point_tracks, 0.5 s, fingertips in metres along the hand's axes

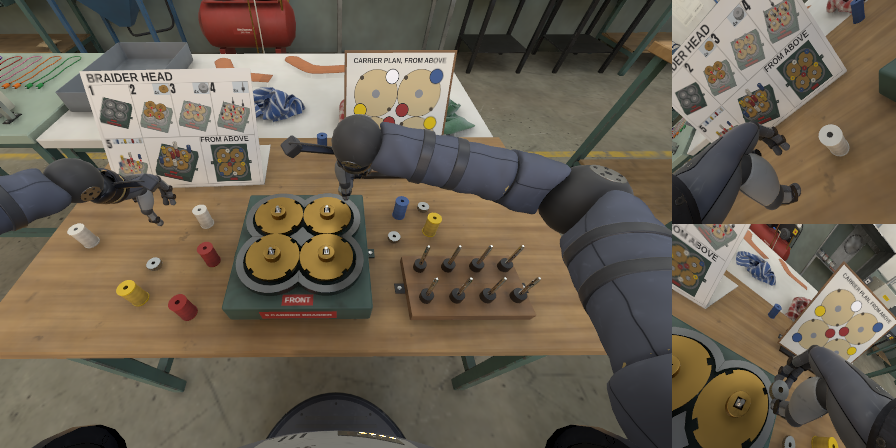R 22 -80 614, 1 62 79, 6 -79 61, 20, tips 15 27 125, 24 62 126, 6 60 125, -10 42 56, -22 42 51. L -419 -33 674, 0 62 78, 4 78 -62, 50, tips 15 -14 124, 24 -79 126, 6 -79 125, -10 -40 66, -21 -39 59. Base. Head 0 52. Camera 570, 0 -62 -78
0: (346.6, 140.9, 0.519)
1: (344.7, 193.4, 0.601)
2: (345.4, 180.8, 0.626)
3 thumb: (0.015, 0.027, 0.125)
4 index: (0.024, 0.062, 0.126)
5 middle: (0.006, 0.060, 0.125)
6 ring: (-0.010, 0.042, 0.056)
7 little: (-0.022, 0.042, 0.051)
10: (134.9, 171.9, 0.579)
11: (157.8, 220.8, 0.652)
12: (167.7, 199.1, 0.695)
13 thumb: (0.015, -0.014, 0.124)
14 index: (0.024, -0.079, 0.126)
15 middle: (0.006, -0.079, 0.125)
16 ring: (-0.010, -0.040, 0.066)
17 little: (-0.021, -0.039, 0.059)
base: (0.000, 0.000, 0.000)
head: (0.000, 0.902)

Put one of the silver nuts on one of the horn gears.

0: (324.4, 153.4, 0.505)
1: (326.0, 202.9, 0.592)
2: (325.9, 194.6, 0.607)
3 thumb: (0.019, 0.055, 0.115)
4 index: (0.021, 0.045, 0.120)
5 middle: (0.006, 0.050, 0.120)
6 ring: (-0.011, 0.042, 0.056)
7 little: (-0.021, 0.041, 0.051)
10: (134.7, 171.9, 0.579)
11: (157.7, 220.8, 0.652)
12: (167.6, 199.1, 0.695)
14 index: (0.023, -0.080, 0.126)
15 middle: (0.006, -0.080, 0.125)
17 little: (-0.021, -0.039, 0.060)
